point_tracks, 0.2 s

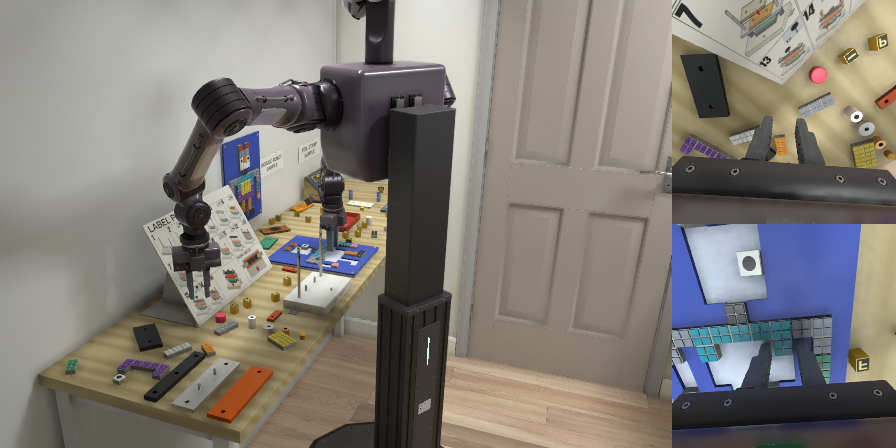R -12 71 1995, 0 94 33, 37 -31 88, 29. L -334 168 1466, 0 94 34, 95 -10 29, 25. Base. Camera 766, 1 -94 -34
0: (331.5, 210.2, 1.955)
1: (328.7, 246.9, 1.974)
2: (334.2, 242.0, 2.016)
10: (194.6, 246.4, 1.425)
11: (207.9, 290.5, 1.472)
12: (189.0, 293.1, 1.459)
base: (0.000, 0.000, 0.000)

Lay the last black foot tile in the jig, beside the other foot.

0: (332.4, 203.5, 1.950)
1: (329.3, 240.8, 1.966)
2: (335.4, 235.3, 2.013)
10: (194.6, 246.4, 1.424)
11: (207.8, 290.6, 1.472)
12: (188.9, 293.1, 1.459)
